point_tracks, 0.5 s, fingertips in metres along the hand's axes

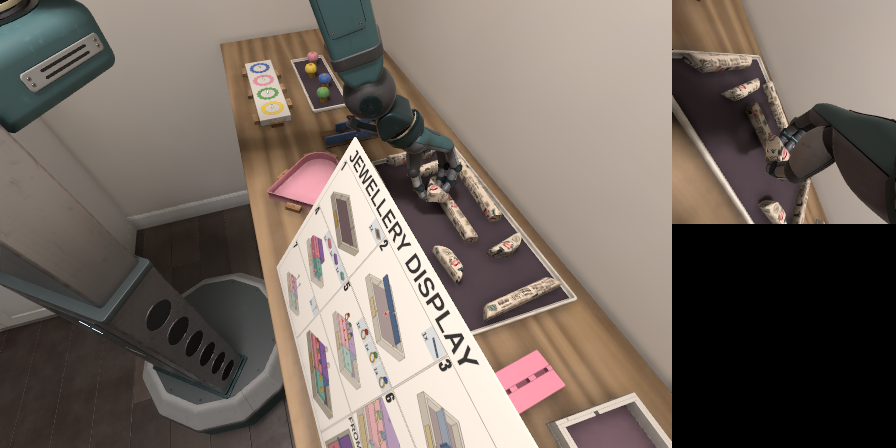R 183 -67 612, 20 83 53, 89 -38 26, 27, tips 15 25 124, 21 67 125, 4 68 125. Base. Camera 1396, -2 -60 -80
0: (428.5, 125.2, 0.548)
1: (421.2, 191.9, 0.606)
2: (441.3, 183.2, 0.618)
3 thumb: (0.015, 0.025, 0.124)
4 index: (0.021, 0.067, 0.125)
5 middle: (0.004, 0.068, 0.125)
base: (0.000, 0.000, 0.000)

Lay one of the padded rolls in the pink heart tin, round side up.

0: (359.2, 128.9, 0.549)
1: (362.1, 193.9, 0.608)
2: (376.6, 188.0, 0.616)
3 thumb: (0.016, 0.033, 0.123)
4 index: (0.021, 0.063, 0.124)
5 middle: (0.004, 0.064, 0.124)
